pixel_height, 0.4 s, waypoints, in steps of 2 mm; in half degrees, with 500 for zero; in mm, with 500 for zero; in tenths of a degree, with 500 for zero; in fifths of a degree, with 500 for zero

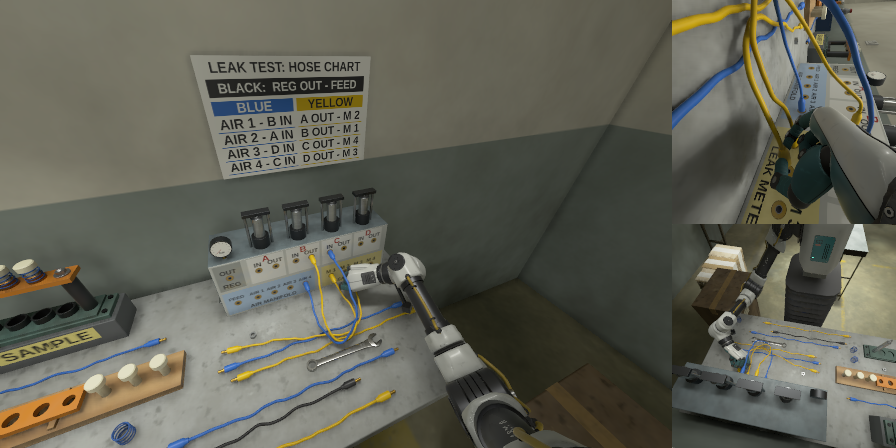R 47 614 566, -33 65 69, -92 -5 -39, 4, tips 18 33 107, 19 59 109, 7 45 61, -10 44 54, -22 43 49. Base. Head -22 33. Camera 1498, 0 56 83, 100 -1 0

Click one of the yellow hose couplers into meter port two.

R348280442500501500496t501513493i502486491m500500501r500500499l500500501 B500500500
